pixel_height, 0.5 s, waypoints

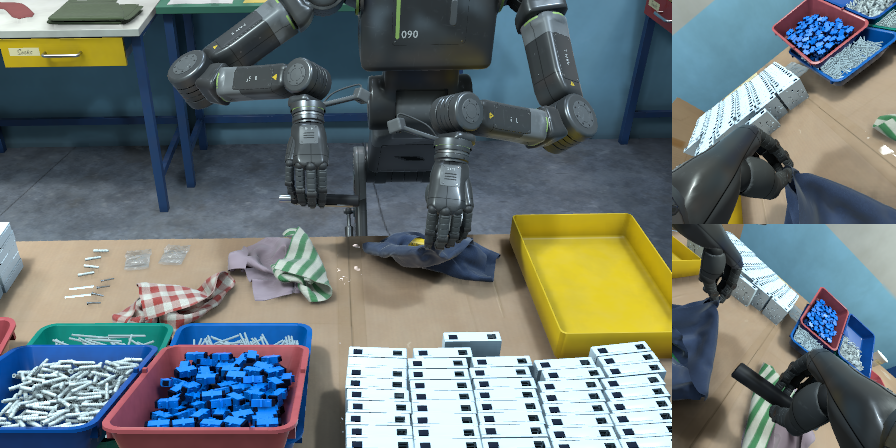R -41 667 1149, 1 100 -8, 1 -8 -100, 19, tips 16 26 125, 22 60 125, 5 60 126, -12 59 122, -28 57 109. L 161 688 1038, -9 100 -1, 10 2 100, 0, tips 16 -45 122, 21 -57 126, 4 -55 123, -12 -52 122, -28 -54 109. Base. Camera 808, -1 53 85, 100 1 0

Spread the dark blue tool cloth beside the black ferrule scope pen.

R317197141500500500485t500515496i499491497m500498499r500498499l500500500 L433266090513505506500t502490496i499510496m500501500r500499500l500500500 B500500500
